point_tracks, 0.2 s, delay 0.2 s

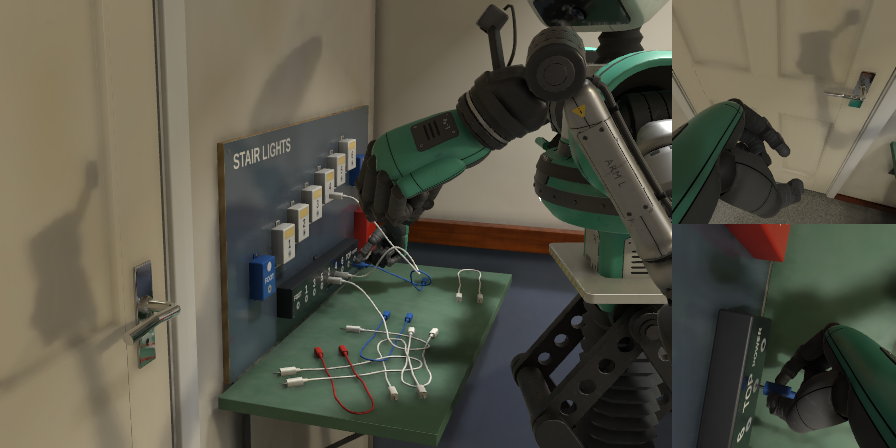R 59 88 1850, -74 64 -19, 25 54 80, 1, tips 16 36 124, 16 59 125, 7 45 65, -10 42 57, -22 41 52. L 59 -14 809, -12 66 74, 98 -5 20, 14, tips 15 -26 124, 15 -67 125, 6 -43 74, -10 -41 66, -21 -39 60. Base. Camera 1389, 1 -97 -23
0: (398.0, 228.0, 1.873)
1: (359.3, 258.7, 1.842)
2: (361.4, 263.3, 1.859)
3: (0.016, 0.036, 0.124)
4: (0.016, 0.059, 0.125)
5: (0.007, 0.045, 0.065)
6: (-0.010, 0.042, 0.057)
7: (-0.022, 0.041, 0.052)
10: (415.6, 119.5, 0.720)
11: (409.0, 208.0, 0.812)
12: (376.4, 209.5, 0.805)
13: (0.015, -0.026, 0.124)
14: (0.015, -0.067, 0.125)
15: (0.006, -0.043, 0.074)
16: (-0.010, -0.041, 0.066)
17: (-0.021, -0.039, 0.060)
base: (0.000, 0.000, 0.000)

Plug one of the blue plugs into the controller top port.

0: (396.6, 227.4, 1.872)
1: (358.0, 258.6, 1.842)
2: (360.1, 263.0, 1.858)
3: (0.018, 0.048, 0.120)
4: (0.018, 0.047, 0.122)
6: (-0.011, 0.042, 0.056)
7: (-0.021, 0.041, 0.051)
10: (415.4, 119.5, 0.719)
11: (409.0, 208.1, 0.812)
12: (376.2, 209.6, 0.805)
13: (0.014, -0.027, 0.124)
14: (0.015, -0.068, 0.125)
17: (-0.021, -0.039, 0.059)
